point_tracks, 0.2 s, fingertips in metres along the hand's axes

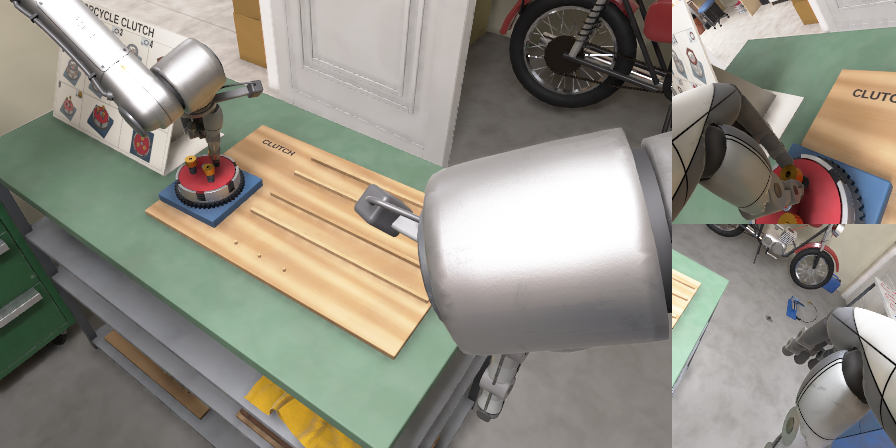R 151 94 404, 2 70 71, 76 -47 45, 104, tips 9 -10 133, 25 112 135, 7 113 135, -11 113 131. L -218 -133 935, 1 71 71, 36 66 -66, 5, tips 16 -35 134, 17 -64 135, 7 -48 76, -11 -44 68. Camera 659, -2 -71 -71
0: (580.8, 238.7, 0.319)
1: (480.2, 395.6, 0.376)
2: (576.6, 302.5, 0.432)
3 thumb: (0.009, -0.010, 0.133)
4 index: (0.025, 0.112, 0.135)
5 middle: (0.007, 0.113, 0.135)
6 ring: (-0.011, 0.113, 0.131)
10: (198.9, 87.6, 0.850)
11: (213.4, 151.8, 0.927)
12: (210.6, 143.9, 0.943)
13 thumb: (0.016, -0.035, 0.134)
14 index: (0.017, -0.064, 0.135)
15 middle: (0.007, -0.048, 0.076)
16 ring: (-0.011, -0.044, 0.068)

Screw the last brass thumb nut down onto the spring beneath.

0: (580.3, 238.6, 0.319)
1: (479.9, 395.5, 0.377)
2: (576.4, 302.5, 0.432)
10: (198.3, 87.7, 0.851)
11: (210.4, 151.2, 0.929)
12: (213.4, 144.4, 0.943)
13 thumb: (0.018, -0.054, 0.127)
14 index: (0.020, -0.046, 0.128)
15 middle: (0.007, -0.048, 0.074)
16 ring: (-0.011, -0.044, 0.066)
